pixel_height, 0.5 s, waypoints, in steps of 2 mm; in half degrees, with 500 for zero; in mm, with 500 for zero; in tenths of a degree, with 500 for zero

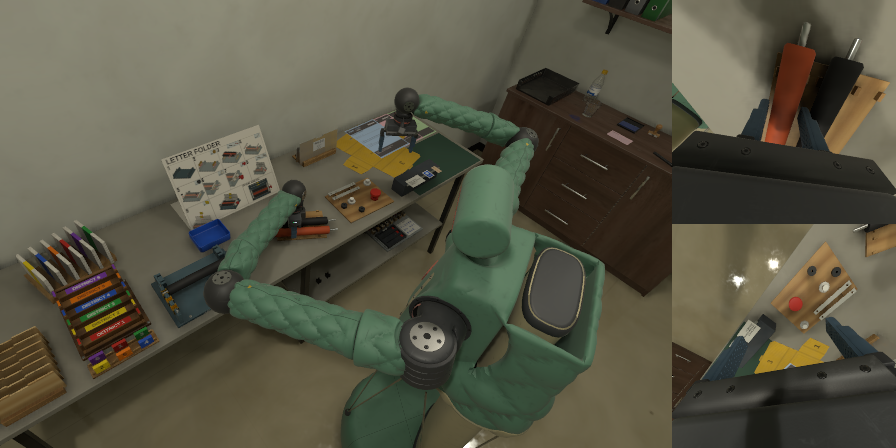R 320 944 1323, 0 100 0, -100 0 -7, 110. L -61 1221 1109, 0 100 0, -17 0 99, 41. Base. Camera 2052, 7 72 69, 100 -9 0

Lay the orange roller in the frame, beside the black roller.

R395148554 L292230416501500501460 B500500500
